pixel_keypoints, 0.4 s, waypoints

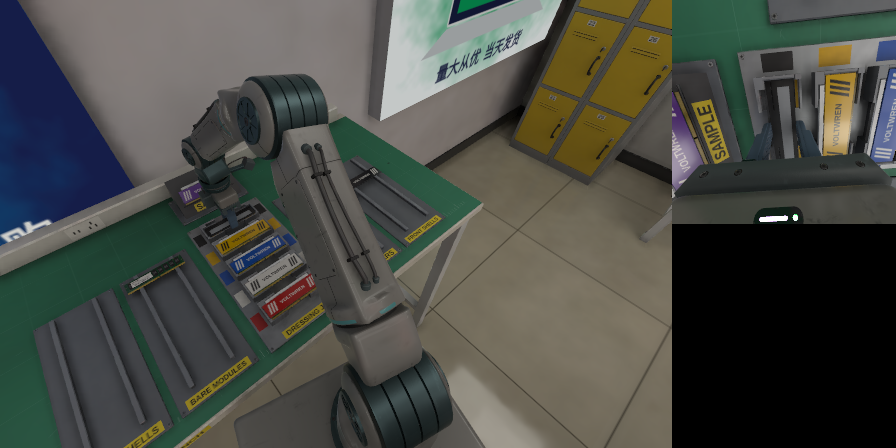R -281 -14 874, 0 65 76, 64 58 -50, 34. Base. Camera 674, 0 -65 -76

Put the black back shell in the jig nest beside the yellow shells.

R381440500388480504399502496
